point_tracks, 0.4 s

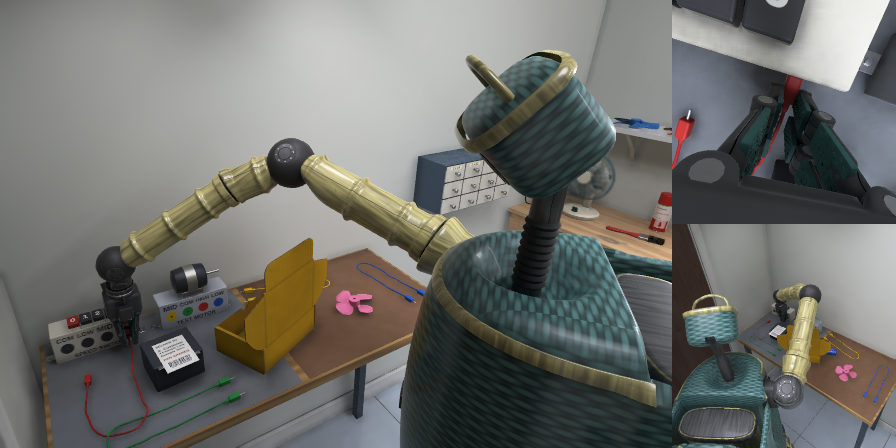R -549 293 1157, -12 86 50, 83 -20 53, 13. Base. Camera 820, 3 -91 -42
0: (121.3, 299.0, 1.097)
1: (120.3, 336.0, 1.148)
2: (133.7, 332.0, 1.166)
base: (0.000, 0.000, 0.000)

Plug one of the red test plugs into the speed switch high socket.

0: (121.3, 299.0, 1.097)
1: (116.0, 337.4, 1.143)
2: (138.0, 330.7, 1.171)
